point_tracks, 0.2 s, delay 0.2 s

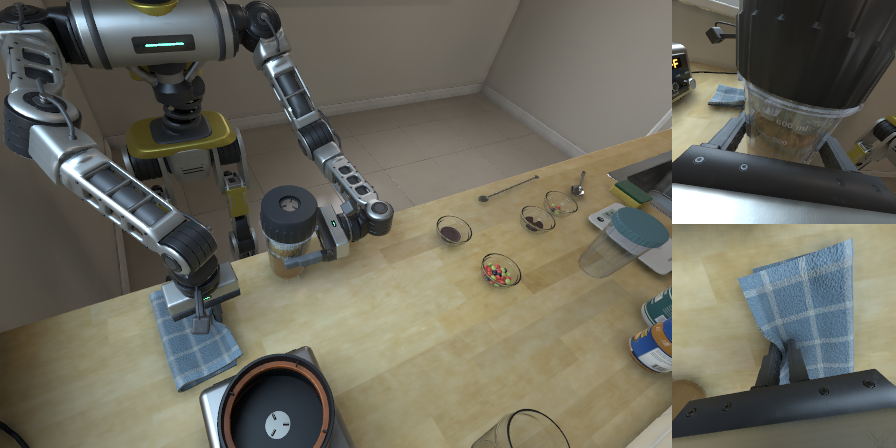R -233 177 638, -10 69 72, -85 31 -42, 12. L -105 43 691, -94 27 -21, -34 -72 60, 86. Camera 633, 12 -67 -74
0: (199.0, 281.3, 0.551)
1: (219.2, 313.7, 0.644)
2: (202.1, 321.0, 0.631)
10: (339.0, 228.1, 0.716)
11: (277.4, 225.1, 0.723)
12: (290.3, 264.7, 0.659)

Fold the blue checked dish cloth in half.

0: (194.9, 283.0, 0.549)
1: (213.1, 316.5, 0.640)
2: (201.3, 321.5, 0.631)
10: (339.0, 227.8, 0.716)
11: (277.9, 226.3, 0.719)
12: (289.6, 262.4, 0.661)
